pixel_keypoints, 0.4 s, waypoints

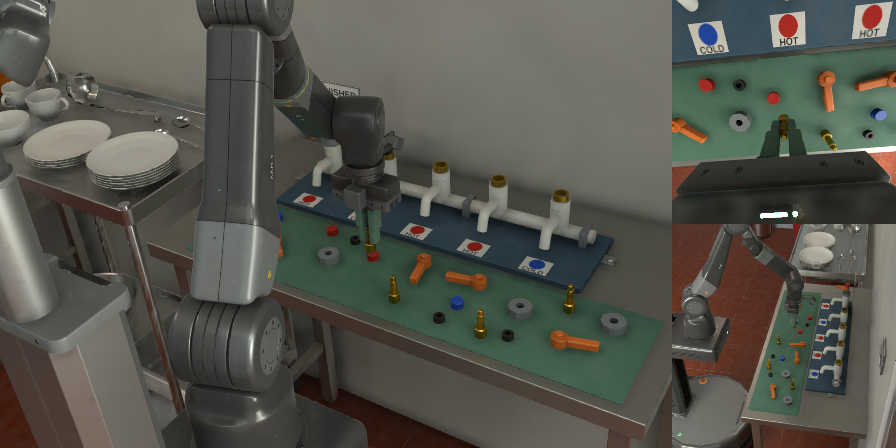R 59 19 1452, 9 83 54, 82 25 -51, 11. Base. Camera 894, -9 -83 -55

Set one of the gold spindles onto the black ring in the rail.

R538326557537412552546415556 B500500500
